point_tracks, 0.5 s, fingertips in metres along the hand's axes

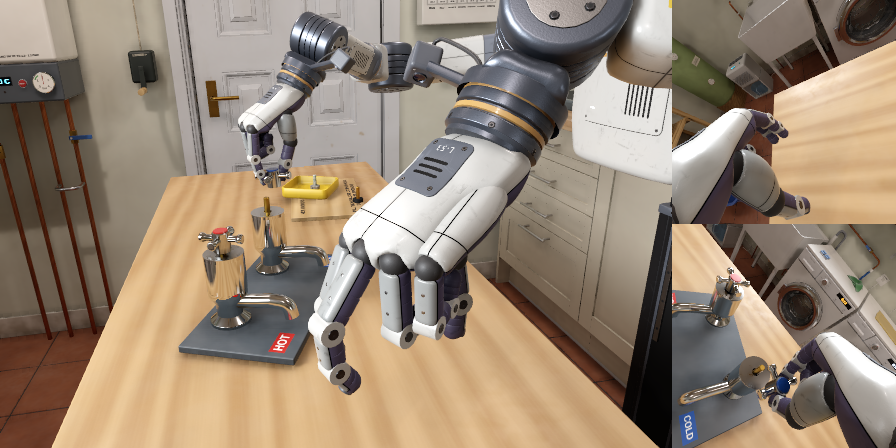R -101 -78 819, 4 94 35, -86 21 -47, 6, tips 16 32 124, 16 60 126, 7 45 62, -10 44 55, -22 42 51. L 43 78 347, 4 93 35, 86 -21 47, 77, tips 15 -1 125, 24 -93 126, 6 -93 125, -10 -41 66, -21 -39 60. Base. Camera 368, -4 -94 -35
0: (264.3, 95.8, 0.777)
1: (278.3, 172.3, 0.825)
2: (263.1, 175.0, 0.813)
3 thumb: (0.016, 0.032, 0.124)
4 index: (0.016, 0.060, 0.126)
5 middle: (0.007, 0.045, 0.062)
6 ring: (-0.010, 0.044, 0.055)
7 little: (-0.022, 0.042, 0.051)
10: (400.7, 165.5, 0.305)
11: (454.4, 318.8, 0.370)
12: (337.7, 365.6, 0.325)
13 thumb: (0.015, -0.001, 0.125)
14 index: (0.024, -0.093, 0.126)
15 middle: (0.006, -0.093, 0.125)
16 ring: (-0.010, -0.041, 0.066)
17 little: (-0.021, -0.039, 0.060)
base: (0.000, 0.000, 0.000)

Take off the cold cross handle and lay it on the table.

0: (286.6, 144.8, 0.888)
1: (296.5, 210.1, 0.935)
2: (286.5, 212.3, 0.926)
3 thumb: (0.017, 0.049, 0.117)
4 index: (0.019, 0.039, 0.118)
5 middle: (0.007, 0.045, 0.063)
6 ring: (-0.010, 0.043, 0.055)
7 little: (-0.022, 0.042, 0.050)
10: (400.9, 164.8, 0.305)
11: (454.6, 318.1, 0.370)
12: (338.0, 364.7, 0.325)
14 index: (0.024, -0.094, 0.126)
15 middle: (0.006, -0.094, 0.125)
